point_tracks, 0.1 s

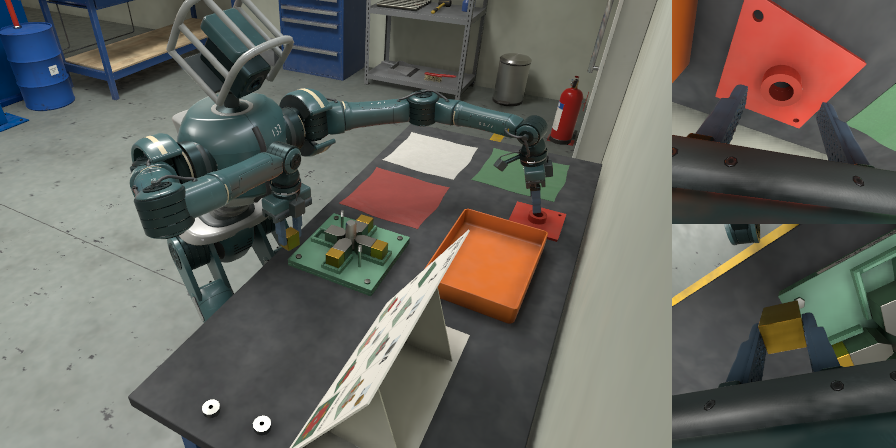R -110 27 1199, 1 81 58, 70 -42 57, 36. L 542 -64 1367, 26 81 53, 23 -58 78, 70. Base. Camera 819, -1 -81 -58
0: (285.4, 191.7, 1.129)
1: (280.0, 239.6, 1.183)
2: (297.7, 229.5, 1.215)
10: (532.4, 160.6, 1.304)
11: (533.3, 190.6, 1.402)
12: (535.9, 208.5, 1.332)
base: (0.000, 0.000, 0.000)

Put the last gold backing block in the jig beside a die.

0: (296.9, 183.5, 1.151)
1: (296.7, 228.0, 1.214)
2: (302.6, 224.0, 1.228)
10: (532.3, 160.6, 1.304)
11: (533.3, 190.6, 1.402)
12: (535.9, 208.5, 1.332)
